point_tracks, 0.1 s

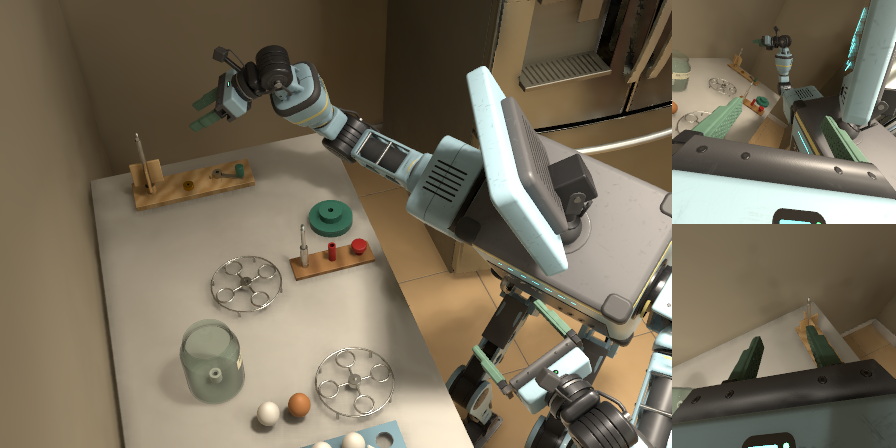R -297 -234 1654, -82 41 40, -3 -73 68, 60. L 274 168 1201, -47 -60 65, 81 -59 4, 110. Base. Camera 1372, -1 -67 -74
0: (240.0, 87.8, 1.606)
1: (195.3, 126.4, 1.627)
2: (198.7, 102.7, 1.682)
10: (560.0, 386.9, 1.123)
11: (542.8, 305.7, 1.204)
12: (476.4, 354.9, 1.199)
base: (0.000, 0.000, 0.000)

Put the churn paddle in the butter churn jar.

0: (219.7, 99.2, 1.633)
1: (175.6, 133.1, 1.667)
2: (184.5, 110.4, 1.719)
10: (560.0, 386.9, 1.123)
11: (542.8, 305.8, 1.204)
12: (476.4, 354.9, 1.199)
